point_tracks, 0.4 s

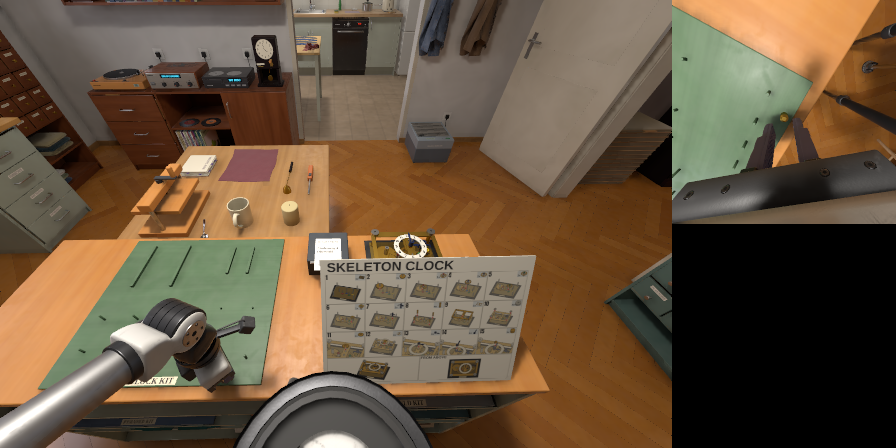R -236 307 540, 1 70 71, 66 53 -53, 26. Base. Camera 663, 0 -70 -71
0: (201.2, 348.6, 0.455)
1: (218.5, 359.7, 0.553)
2: (227.7, 377.9, 0.528)
base: (0.000, 0.000, 0.000)

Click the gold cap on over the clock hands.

0: (208.5, 355.7, 0.481)
1: (223.8, 365.1, 0.578)
2: (232.8, 382.7, 0.554)
